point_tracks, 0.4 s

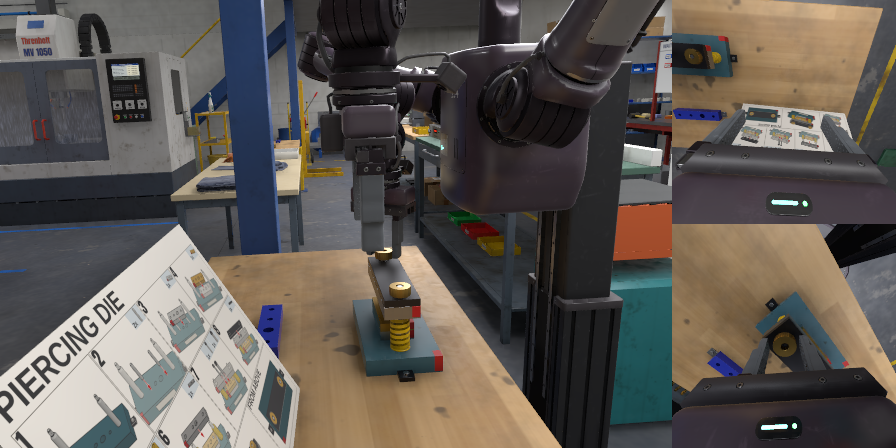R 90 48 965, 4 97 25, 85 10 -51, 43. L 33 -2 540, 4 97 25, 2 25 -97, 110. Base. Camera 431, -4 -97 -25
0: (381.4, 185.7, 0.935)
1: (367.8, 246.5, 0.981)
2: (398.0, 250.6, 0.949)
10: (363.7, 104.5, 0.510)
11: (372.1, 238.8, 0.477)
12: (361.8, 207.5, 0.603)
base: (0.000, 0.000, 0.000)

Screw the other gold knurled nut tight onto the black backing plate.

0: (381.8, 185.7, 0.934)
1: (366.3, 249.4, 0.963)
2: (399.6, 247.7, 0.965)
10: (364.0, 104.8, 0.509)
11: (372.3, 239.3, 0.477)
12: (361.9, 207.7, 0.603)
